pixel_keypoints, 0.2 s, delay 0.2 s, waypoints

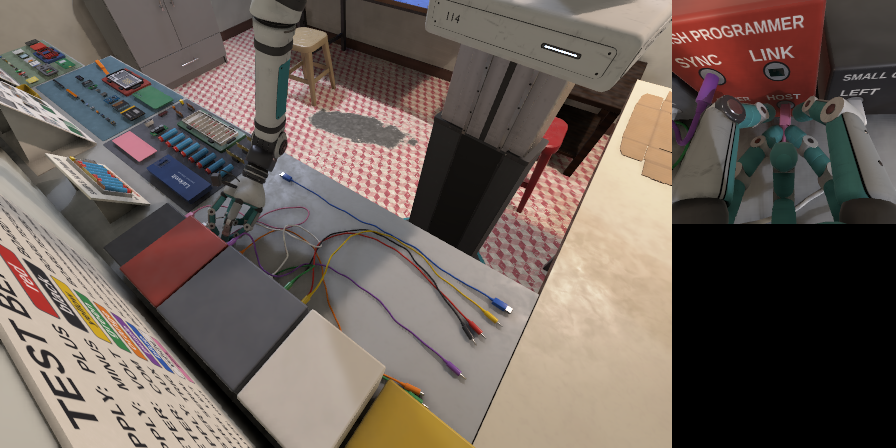R -265 28 771, -41 91 2, -10 -7 99, 23, tips 0 -29 147, 27 -9 146, 6 5 146, 12 -17 93, -7 -4 147. Base. Camera 669, -3 -60 -80

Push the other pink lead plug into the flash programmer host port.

R412449500390517496395513505t500500500i500500500m501505500r500500500l496500500 B500500500
